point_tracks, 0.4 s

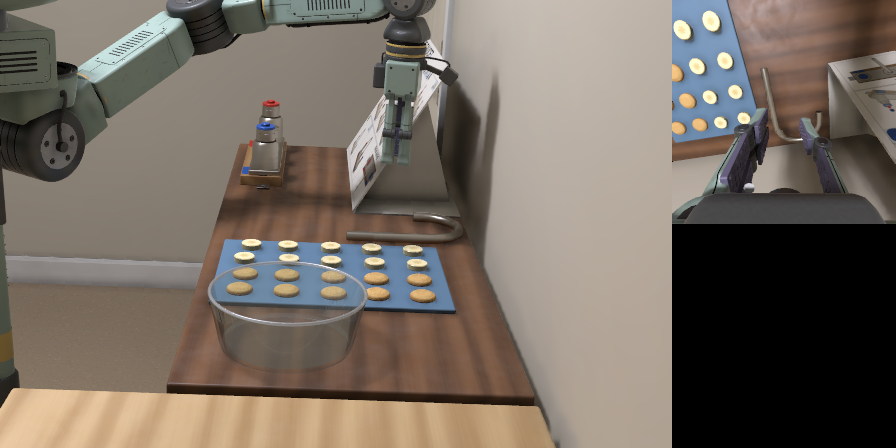R 100 -121 1608, -6 94 33, 16 -31 93, 40. Base. Camera 558, 5 -94 -33
0: (402.9, 74.9, 1.569)
1: (394.9, 152.9, 1.580)
2: (398.8, 143.9, 1.636)
base: (0.000, 0.000, 0.000)

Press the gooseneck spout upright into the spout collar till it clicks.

0: (431.9, 111.6, 1.559)
1: (428.3, 190.0, 1.570)
2: (423.4, 179.0, 1.627)
